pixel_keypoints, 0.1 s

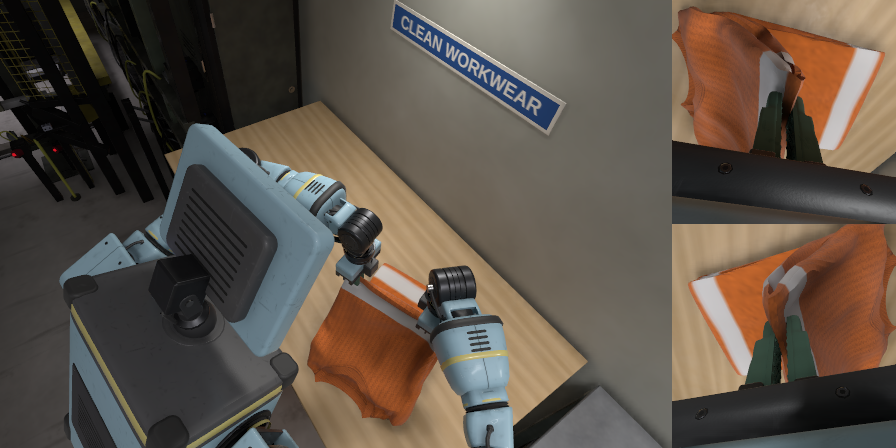R 220 233 910, 3 57 82, -63 65 -43, 7. L 53 133 984, 2 58 82, 63 -64 44, 7. Base. Camera 1104, 3 -63 -78

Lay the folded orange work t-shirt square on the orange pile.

R609611536602636532597647536 L528538534530570530525577534 B500500500
